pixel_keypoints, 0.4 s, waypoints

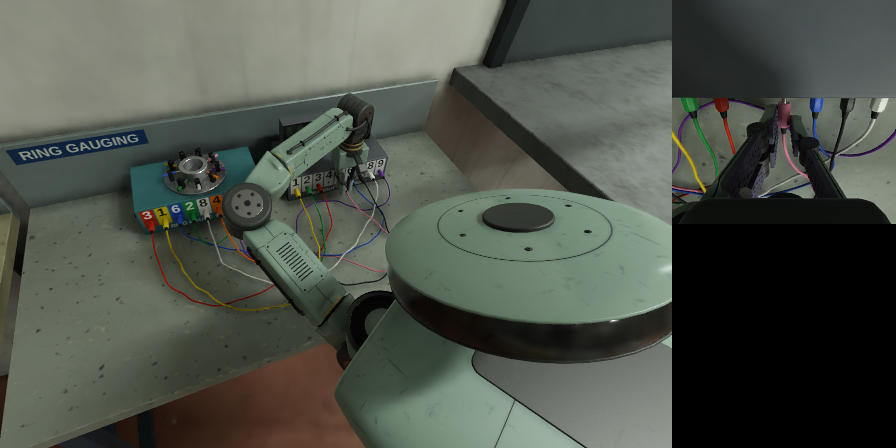R 27 -110 1061, -8 64 76, 92 -25 30, 13. Base. Camera 792, 8 -64 -76

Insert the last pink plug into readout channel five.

R512393502505443503511440500 B500500500
